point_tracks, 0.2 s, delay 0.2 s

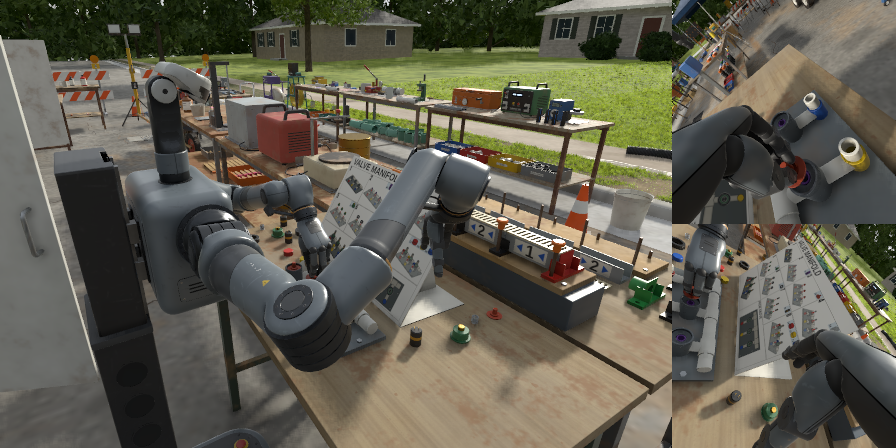R 202 67 856, 0 92 39, 6 -39 92, 96, tips 17 -13 122, 29 106 123, 6 107 125, -18 107 121. L -63 123 1109, 0 92 40, -54 -34 77, 3, tips 17 -38 124, 24 -58 124, 6 -56 125, -13 -42 57. Base. Camera 665, 0 -92 -39
0: (438.4, 200.4, 0.810)
1: (437.7, 269.2, 0.803)
2: (428.9, 243.2, 0.909)
3: (0.017, -0.013, 0.122)
4: (0.029, 0.106, 0.123)
5: (0.006, 0.107, 0.125)
6: (-0.018, 0.107, 0.121)
10: (310.4, 228.2, 1.061)
11: (309.2, 267.5, 1.117)
12: (313.5, 271.1, 1.100)
13: (0.017, -0.038, 0.124)
14: (0.024, -0.058, 0.124)
15: (0.006, -0.056, 0.125)
16: (-0.013, -0.042, 0.057)
base: (0.000, 0.000, 0.000)

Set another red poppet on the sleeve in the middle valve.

0: (438.0, 200.1, 0.810)
1: (437.3, 268.9, 0.803)
2: (428.6, 243.0, 0.910)
4: (0.029, 0.106, 0.124)
10: (310.3, 233.1, 1.064)
11: (309.6, 272.3, 1.120)
12: (313.3, 275.5, 1.104)
13: (0.017, -0.045, 0.121)
14: (0.024, -0.054, 0.123)
15: (0.006, -0.053, 0.123)
